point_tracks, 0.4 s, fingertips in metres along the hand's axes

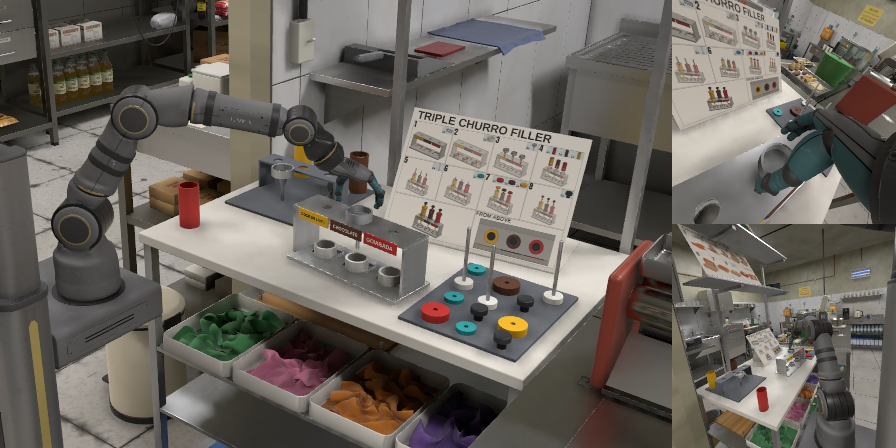R 46 -52 1880, 5 72 69, 97 12 -19, 68, tips 13 -1 105, 18 79 106, 3 79 106. Base. Camera 890, 3 -91 -41
0: (355.5, 153.1, 1.797)
1: (336.7, 195.5, 1.889)
2: (378.4, 200.4, 1.872)
3 thumb: (0.013, -0.001, 0.105)
4 index: (0.018, 0.079, 0.106)
5 middle: (0.003, 0.079, 0.106)
base: (0.000, 0.000, 0.000)

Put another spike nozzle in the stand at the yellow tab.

0: (329.5, 137.2, 1.878)
1: (317.5, 175.8, 1.976)
2: (351.2, 180.5, 1.958)
3 thumb: (0.013, 0.009, 0.106)
4 index: (0.017, 0.074, 0.106)
5 middle: (0.003, 0.076, 0.105)
